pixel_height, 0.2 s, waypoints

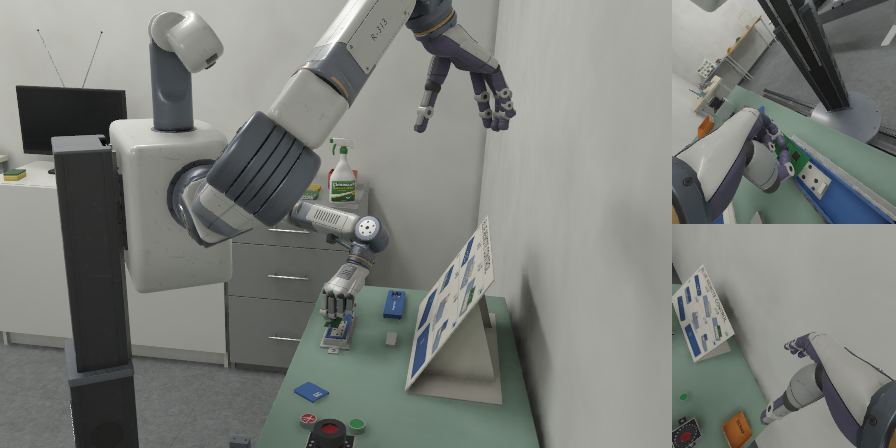R 175 146 926, 0 100 0, 91 0 41, 96, tips 15 -12 123, 21 106 124, 4 106 125, -13 107 122, -28 104 102. L 15 683 1373, -5 100 -9, 59 10 80, 0, tips 17 -35 106, 19 -56 108, 7 -43 69, -10 -41 61, -21 -40 55. Base. Camera 733, 1 31 95, 100 -3 0

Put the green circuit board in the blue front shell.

R456122587 L338325029500492500500t500498499i500502499m500500500r500501501l500500500 B500499500
